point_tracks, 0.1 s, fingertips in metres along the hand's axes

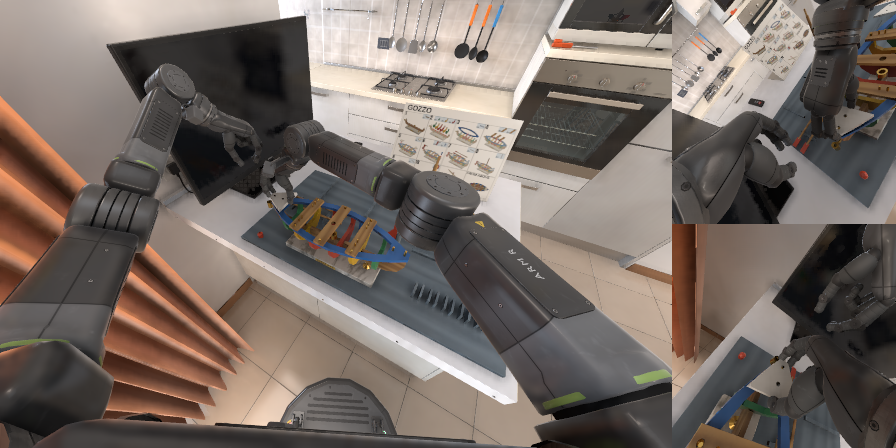R -162 -82 654, 0 68 73, -85 -39 36, 57, tips 15 12 124, 25 84 125, 5 84 125, -10 43 56, -22 42 50. L -255 -187 648, 0 68 73, -84 40 -37, 25, tips 15 -27 124, 24 -66 125, 6 -67 125, -10 -41 66, -21 -39 60. Base. Head 3 47. Camera 1482, 0 -68 -73
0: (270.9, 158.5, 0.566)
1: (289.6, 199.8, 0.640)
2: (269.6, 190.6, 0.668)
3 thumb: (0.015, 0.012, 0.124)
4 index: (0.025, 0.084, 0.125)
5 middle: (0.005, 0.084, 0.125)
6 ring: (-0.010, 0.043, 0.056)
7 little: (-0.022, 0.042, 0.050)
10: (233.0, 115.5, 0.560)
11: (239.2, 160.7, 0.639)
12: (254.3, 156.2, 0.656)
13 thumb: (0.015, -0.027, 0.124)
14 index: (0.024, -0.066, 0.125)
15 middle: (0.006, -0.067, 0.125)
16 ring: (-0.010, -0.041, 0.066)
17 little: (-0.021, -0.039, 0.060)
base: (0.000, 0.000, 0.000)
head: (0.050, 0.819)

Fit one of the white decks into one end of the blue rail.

0: (271.3, 159.5, 0.568)
1: (287.8, 199.6, 0.645)
2: (271.9, 192.3, 0.667)
3 thumb: (0.016, 0.020, 0.124)
4 index: (0.025, 0.080, 0.125)
5 middle: (0.005, 0.081, 0.124)
7 little: (-0.021, 0.041, 0.051)
head: (0.048, 0.818)
